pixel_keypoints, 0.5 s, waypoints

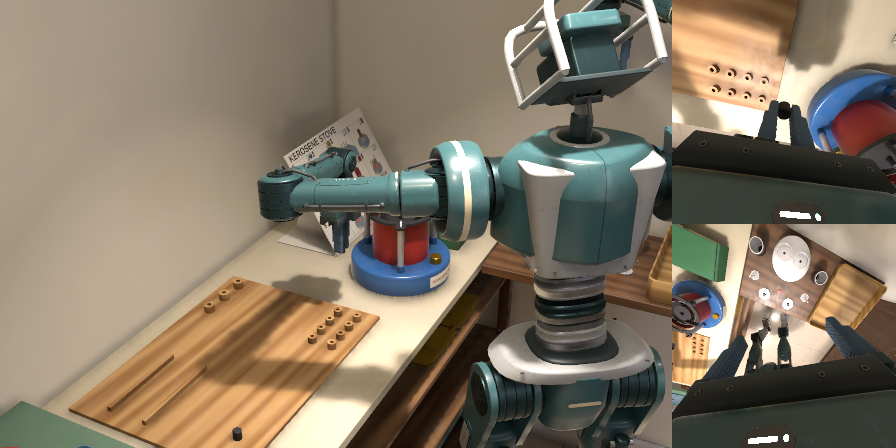R 611 -368 1939, 3 89 46, 99 -8 9, 110. L 13 49 1926, 3 89 45, 48 -40 78, 17. Base. Camera 1101, -3 -89 -46

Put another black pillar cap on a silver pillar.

R765187500732267500785261500 L525378564527443559524448566 B500500500
